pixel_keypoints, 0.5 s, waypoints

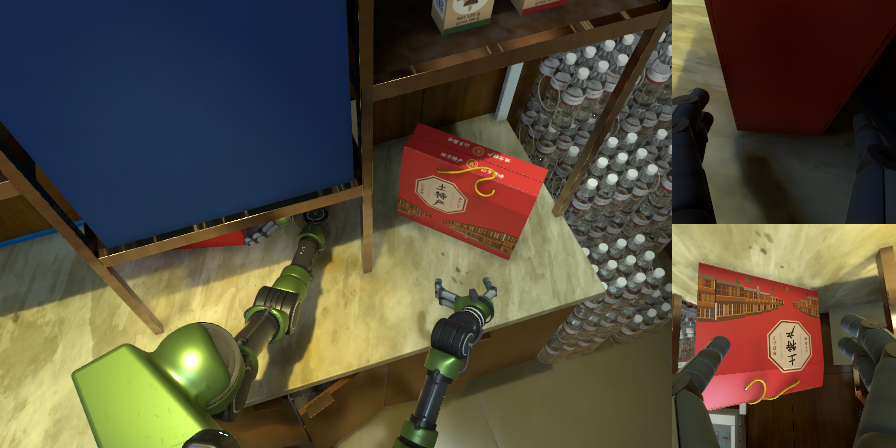R 318 151 1469, -2 -39 92, -99 11 2, 102, tips 0 -60 145, 12 59 147, -12 59 147. L -256 -16 1765, -91 21 37, -2 -89 45, 126, tips 0 75 146, 12 -74 147, -12 -74 147. Camera 1571, -5 -50 -86

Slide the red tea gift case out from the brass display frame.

R636626500t500500499i500500500m500500500 L437473502404457501403520500t500500500i500501500m500501500
